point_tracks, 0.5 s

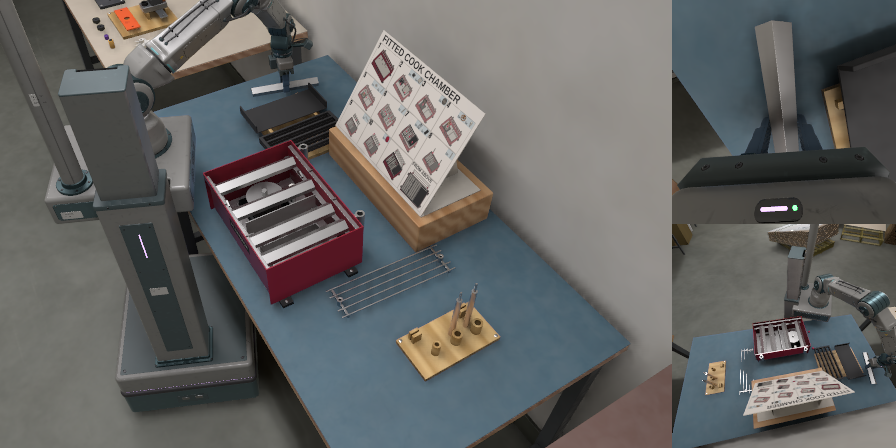R -172 -470 2112, 1 68 73, 27 70 -66, 36. Base. Camera 1252, 0 -68 -74
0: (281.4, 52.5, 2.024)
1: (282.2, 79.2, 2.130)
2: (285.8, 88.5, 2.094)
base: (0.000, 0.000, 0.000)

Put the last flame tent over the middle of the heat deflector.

0: (278.8, 35.4, 1.946)
1: (280.9, 66.9, 2.041)
2: (282.3, 70.2, 2.028)
